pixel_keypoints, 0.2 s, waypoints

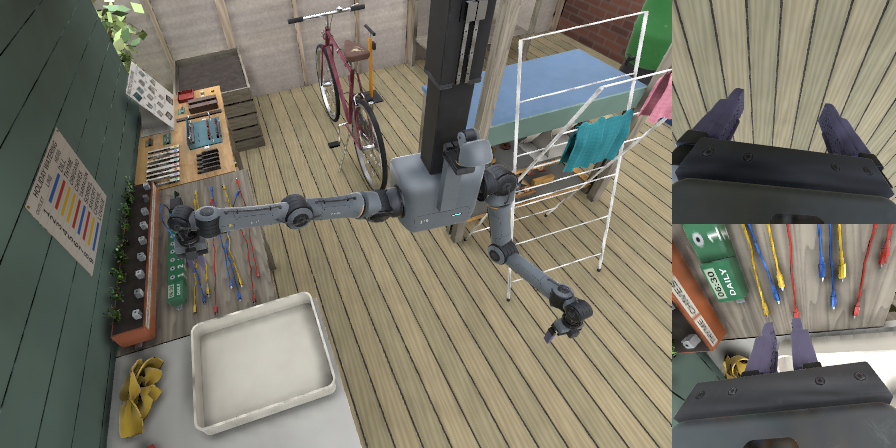R -465 145 1283, 0 76 65, 96 -18 22, 21. L 916 462 1558, 9 67 73, 98 -20 7, 94. Base. Camera 1976, -9 -67 -74

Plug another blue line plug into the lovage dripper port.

R354523501356564501369560501 L731645501733661501708671501 B500500500
